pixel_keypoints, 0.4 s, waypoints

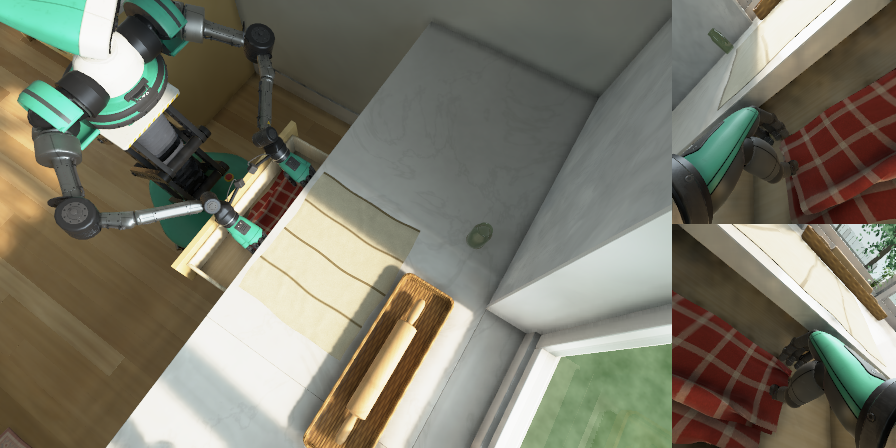R -248 54 1336, 10 40 91, 83 47 -30, 40, tips 15 19 125, 21 74 126, 4 74 125, -13 75 121, -28 77 109. L -120 -126 1403, 10 41 91, -83 -46 30, 42, tips 15 -19 125, 21 -75 125, 4 -77 125, -13 -75 122, -28 -76 109. Base. Camera 2082, -2 -36 -93

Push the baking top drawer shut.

R398478454399493459416510460t500500500i500500501m500500500r500500500l500500500 L445391455445415458457426462t500500500i500500500m500502501r500500500l500499500 B500500500
